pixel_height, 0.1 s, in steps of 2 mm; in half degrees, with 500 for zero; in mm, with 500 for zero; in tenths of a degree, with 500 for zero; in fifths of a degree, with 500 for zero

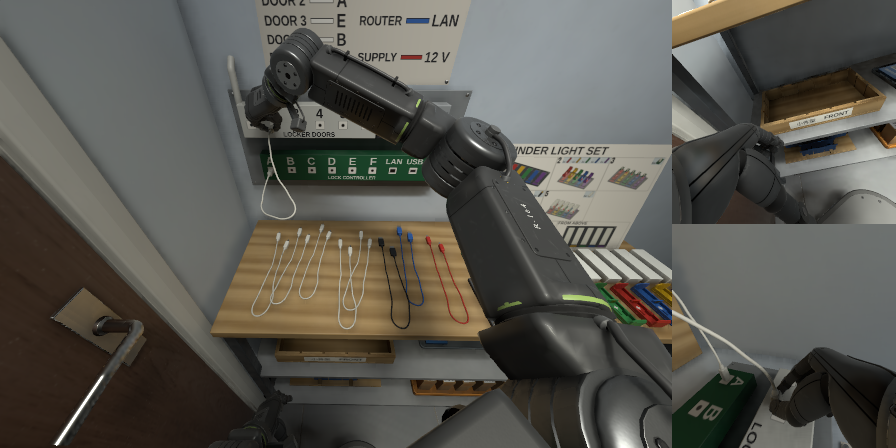R -152 171 548, 1 71 71, -100 0 2, 2, tips 13 29 104, 14 49 105, 5 38 53, -8 35 47, -18 36 42. L -102 664 102, 39 92 -8, 28 -20 -94, 81, tips 13 10 103, 18 -89 104, 3 -90 105, -11 -90 102, -24 -88 86. Base. Head -24 40. Camera 1325, 0 64 76, 100 0 0

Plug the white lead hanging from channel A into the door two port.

R270126577508500500498t501510497i501490497m500500500r500500500l500500500 L289423331500500500500 B500500500 E500500
